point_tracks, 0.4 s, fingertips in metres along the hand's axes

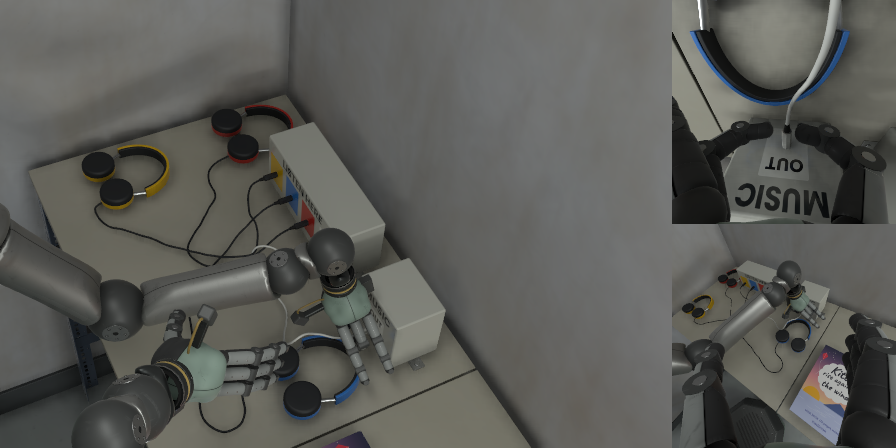R -146 155 1327, 33 -21 92, 89 38 -23, 126, tips 0 -75 145, 23 74 147, 0 74 147, -23 74 147. L 32 194 1774, 17 64 75, -38 -66 65, 20, tips 0 20 129, 23 -103 129, 0 -18 131, -23 -103 129. Base. Camera 2374, 6 -65 -76
0: (182.1, 372.3, 1.217)
1: (176.9, 318.0, 1.344)
2: (273.0, 363.3, 1.311)
3 thumb: (0.000, -0.075, 0.145)
4 index: (0.023, 0.074, 0.147)
5 middle: (0.000, 0.074, 0.147)
6 ring: (-0.023, 0.074, 0.147)
10: (341.7, 292.6, 1.684)
11: (348.6, 324.4, 1.787)
12: (357.6, 341.0, 1.761)
13 thumb: (0.000, 0.020, 0.129)
14 index: (0.023, -0.103, 0.129)
15 middle: (0.000, -0.018, 0.131)
16 ring: (-0.023, -0.103, 0.129)
base: (0.000, 0.000, 0.000)

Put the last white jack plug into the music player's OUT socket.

0: (182.0, 372.1, 1.217)
1: (176.8, 317.9, 1.344)
2: (272.9, 363.3, 1.311)
10: (316.8, 287.6, 1.636)
11: (326.7, 312.9, 1.749)
12: (341.2, 340.5, 1.706)
13 thumb: (0.000, 0.033, 0.129)
14 index: (0.023, -0.102, 0.129)
15 middle: (0.000, -0.030, 0.131)
16 ring: (-0.023, -0.102, 0.129)
